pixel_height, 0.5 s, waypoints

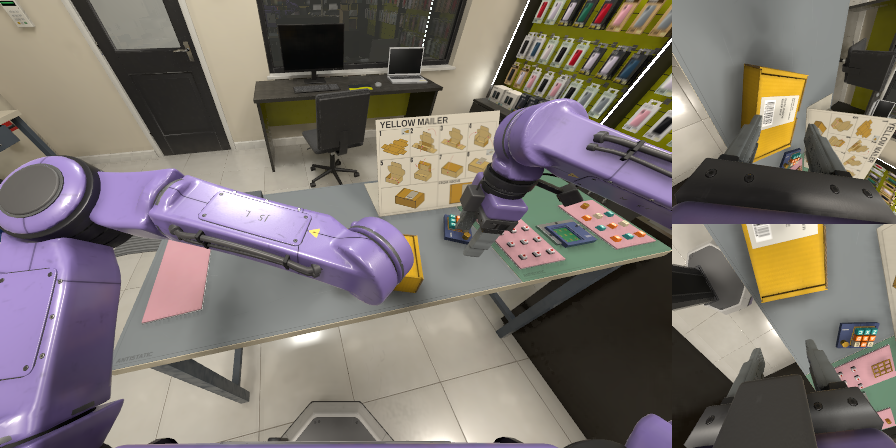R 266 342 295, -1 100 1, 14 -1 99, 60. L 52 362 276, 8 76 64, 11 -65 75, 60. Base. Head 0 46. Camera 530, 0 72 70, 100 0 0

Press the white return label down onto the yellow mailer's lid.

R474235192499500499500 L333238191450500506500 B500500500
